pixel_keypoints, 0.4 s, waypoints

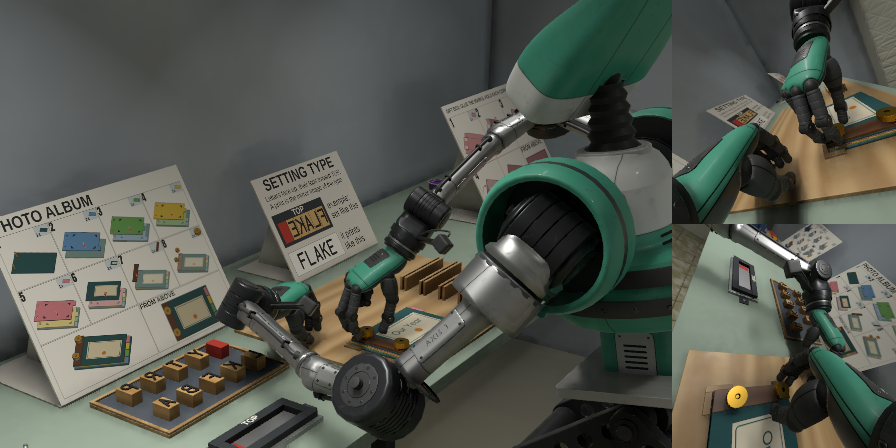R 56 174 1739, -1 95 31, -94 9 -32, 31, tips 15 23 124, 23 70 126, 6 69 125, -10 40 64, -22 39 57. L -42 182 1765, 32 70 64, -27 72 -64, 12, tips 15 -33 124, 21 -61 126, 4 -61 125, -12 -61 122, -28 -64 109. Base. Camera 1522, 0 -95 -31

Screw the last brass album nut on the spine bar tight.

R532552503541648507520660496t500500500i500500500m500500500r500500502l501500503 L450596502471682498479649505t497518502i500500500m500500500 B500500500
